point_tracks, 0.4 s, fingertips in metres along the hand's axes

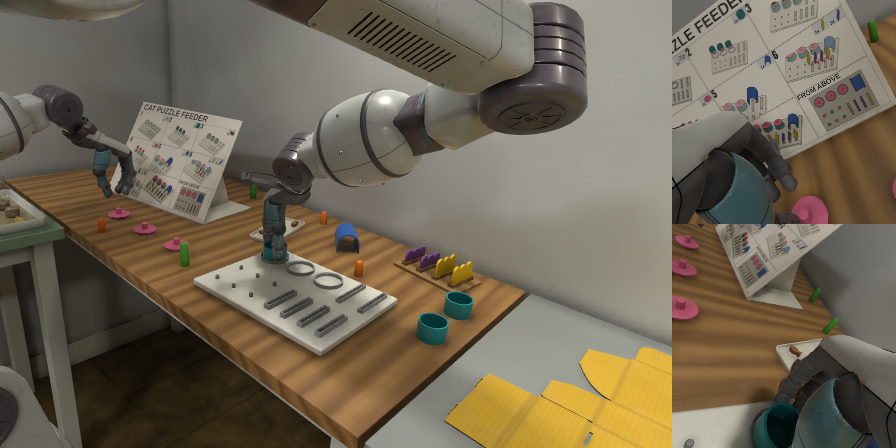R -135 47 1044, -10 93 35, -24 -37 90, 45, tips 22 23 153, 34 89 155, 9 89 154. L -582 -93 1229, -8 93 36, -42 30 -86, 22, tips 21 -37 153, 34 -79 155, 9 -79 155. Base. Camera 473, 8 -93 -35
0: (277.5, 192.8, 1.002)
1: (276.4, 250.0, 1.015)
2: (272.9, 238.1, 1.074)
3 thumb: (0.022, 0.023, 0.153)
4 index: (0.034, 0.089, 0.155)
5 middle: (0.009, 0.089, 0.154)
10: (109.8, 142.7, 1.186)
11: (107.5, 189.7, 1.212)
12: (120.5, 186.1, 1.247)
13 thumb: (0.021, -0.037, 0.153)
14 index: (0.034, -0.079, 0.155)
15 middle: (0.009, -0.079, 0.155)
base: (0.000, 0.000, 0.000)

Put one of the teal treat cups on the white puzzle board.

0: (277.9, 193.1, 1.001)
1: (277.0, 250.8, 1.013)
2: (273.2, 238.1, 1.075)
3 thumb: (0.022, 0.020, 0.153)
4 index: (0.034, 0.091, 0.155)
5 middle: (0.009, 0.091, 0.154)
10: (109.9, 142.6, 1.186)
11: (107.6, 189.6, 1.212)
12: (120.6, 186.0, 1.247)
13 thumb: (0.022, -0.038, 0.153)
14 index: (0.034, -0.080, 0.155)
15 middle: (0.009, -0.080, 0.155)
